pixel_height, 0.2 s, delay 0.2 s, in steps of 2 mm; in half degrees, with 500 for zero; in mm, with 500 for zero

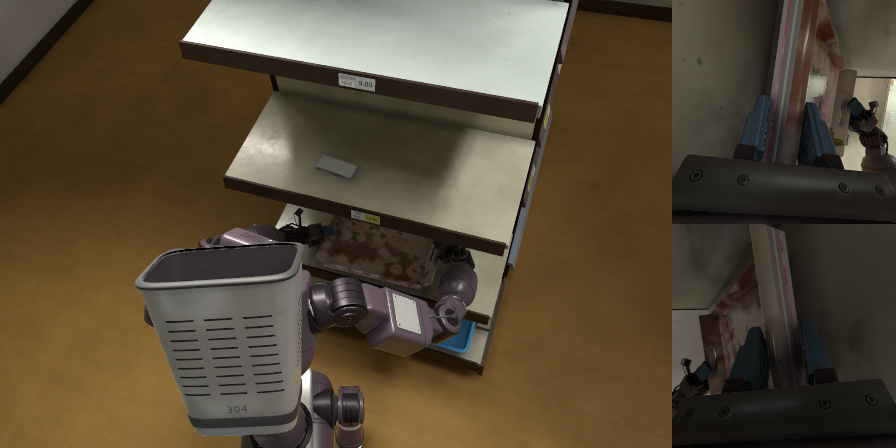R 185 1922 1206, -33 52 79, 64 73 -22, 32. L -234 1925 1288, 80 46 38, 56 -81 -19, 29. Camera 2459, -9 82 56, 99 11 0

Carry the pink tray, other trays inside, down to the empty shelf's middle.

R440242269500500501519 L327231268500500500523
